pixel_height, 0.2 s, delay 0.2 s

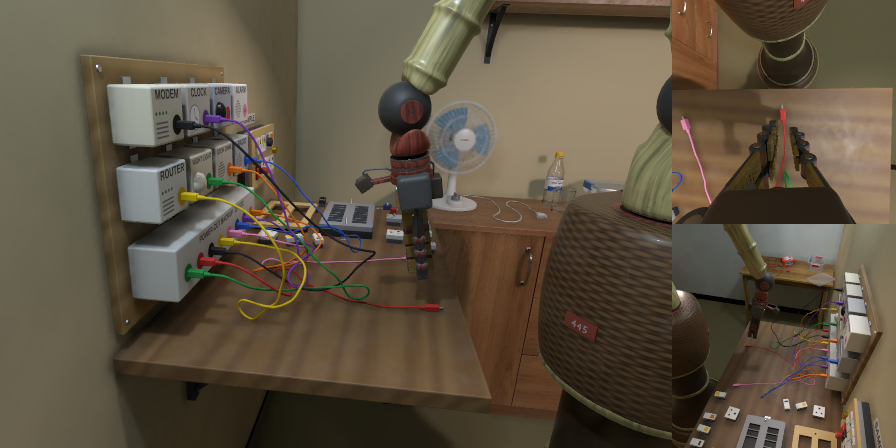R 165 310 735, 21 98 8, -6 9 -99, 18. Base. Camera 405, 1 31 95, 100 -4 0

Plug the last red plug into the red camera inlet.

R428282058500495500500 B500500500
